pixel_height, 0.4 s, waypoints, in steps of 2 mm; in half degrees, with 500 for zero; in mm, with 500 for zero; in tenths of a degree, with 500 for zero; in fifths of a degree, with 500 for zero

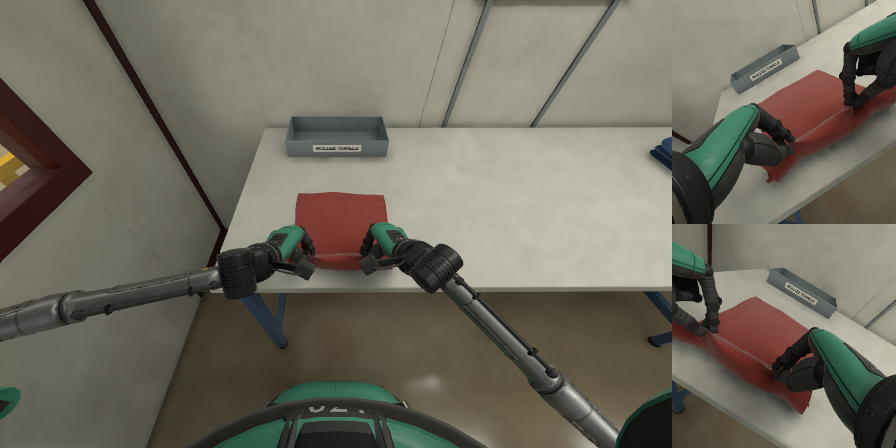R 76 489 319, -28 94 18, -13 -22 97, 0, tips 16 38 125, 25 48 125, 6 50 125, -10 43 56, -22 42 51. L -69 489 310, 28 94 18, -14 22 -96, 0, tips 16 -39 125, 25 -54 126, 6 -54 126, -10 -43 56, -22 -41 51. Base. Head 0 46. Camera 1340, 0 77 64, 100 0 0

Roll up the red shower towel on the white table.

R365254420506500501500t505544474i491480489m499481487r500500499l501499500 L307257420506500499500t506455472i492525487m499522486r500500500l501501501
